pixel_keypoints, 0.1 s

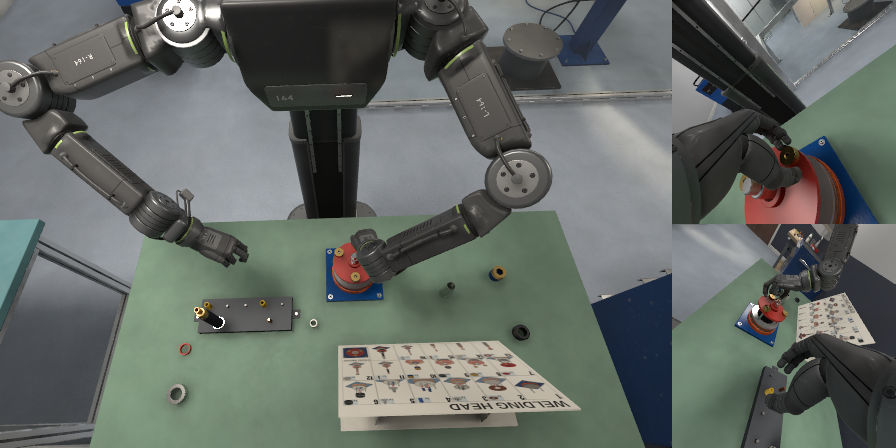R -246 71 795, 3 46 89, 97 20 -13, 37, tips 12 15 105, 20 64 105, 5 64 106, -9 34 55, -18 33 50. L 87 72 886, 3 47 88, 17 87 -46, 32, tips 13 -18 104, 20 -62 105, 5 -62 105, -8 -34 55, -18 -33 50. Base. Camera 936, -2 -46 -89

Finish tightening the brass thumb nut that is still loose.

R379510500384538501409547499t500500500m500499500r500500499l500500500 L535509499538548504526530495t500501500i500501500m500501500r500500501l501500500 B500500500
